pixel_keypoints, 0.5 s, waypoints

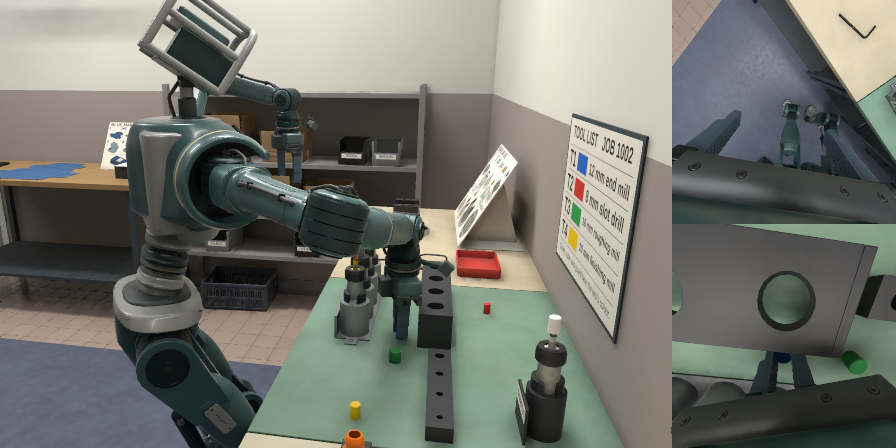R 129 210 1071, 0 96 27, 16 27 -95, 18. L -134 -140 1526, 0 96 27, 43 25 -87, 110. Base. Camera 512, 0 -96 -27

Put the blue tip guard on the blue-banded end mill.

R564542497561624489564630505 B500500500
